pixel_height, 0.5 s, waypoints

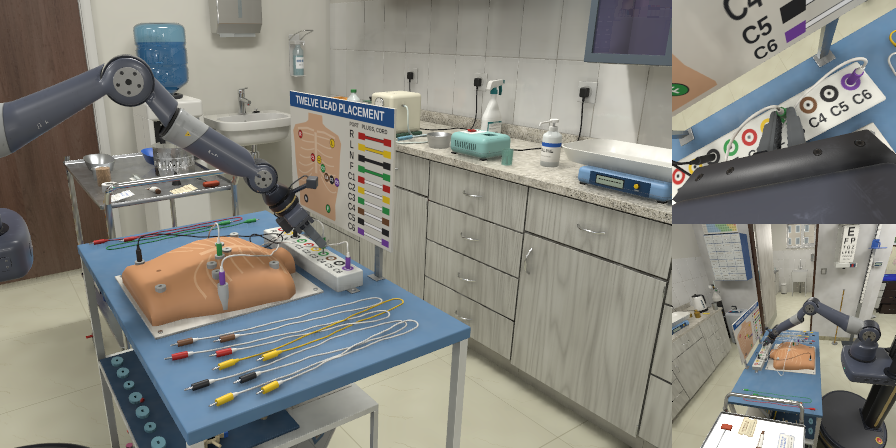R -44 490 1305, 59 79 19, 32 0 -95, 11. Base. Camera 563, 0 32 95, 100 1 0

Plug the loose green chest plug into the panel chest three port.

R318242071500500500489 B500500500
